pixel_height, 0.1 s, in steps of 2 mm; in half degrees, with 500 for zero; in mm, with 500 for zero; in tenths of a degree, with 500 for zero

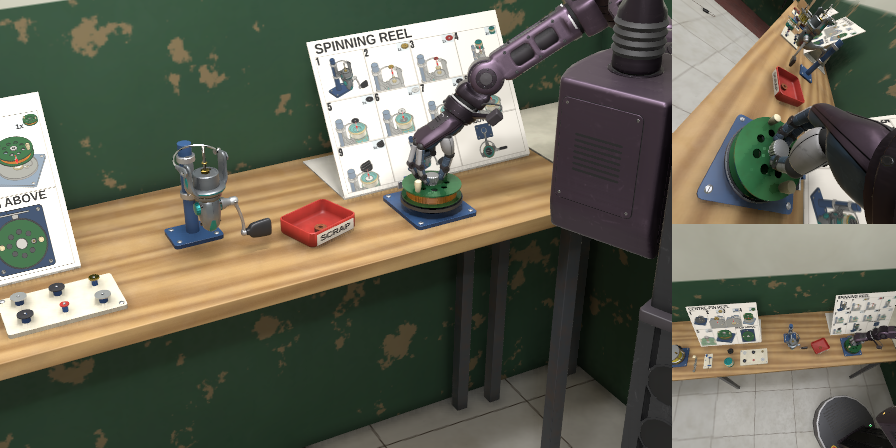R 155 792 1640, 0 100 0, -98 0 -20, 17, tips 12 24 104, 21 52 105, 5 54 105, -8 34 48, -18 34 44. Base. Camera 1620, -1 48 88, 100 2 0

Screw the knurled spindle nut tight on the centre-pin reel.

R431174414500518500485t504522492i497489496m499491496r500500499l500500500
